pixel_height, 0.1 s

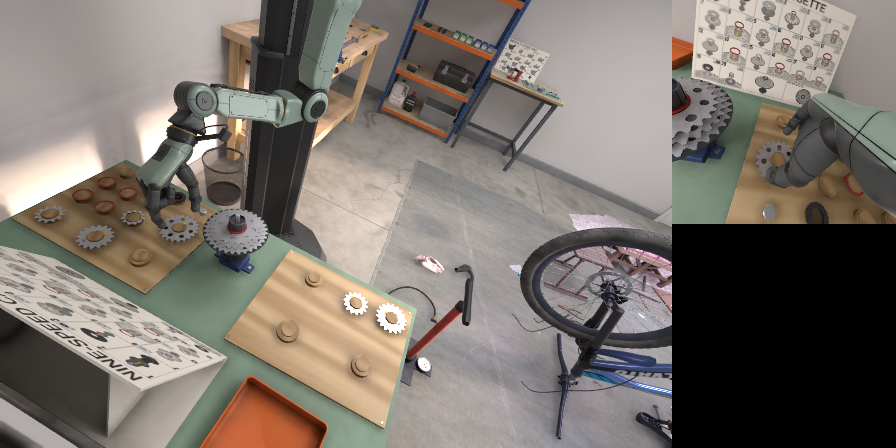R -227 572 531, 24 96 -17, -59 0 -81, 43, tips 20 14 149, 20 99 150, 8 52 89, -13 49 79. Base. Camera 637, 18 68 71, 97 -26 0

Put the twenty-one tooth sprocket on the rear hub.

R176216051501502502501t500498500i500501500m500500501r500500501 B500500500
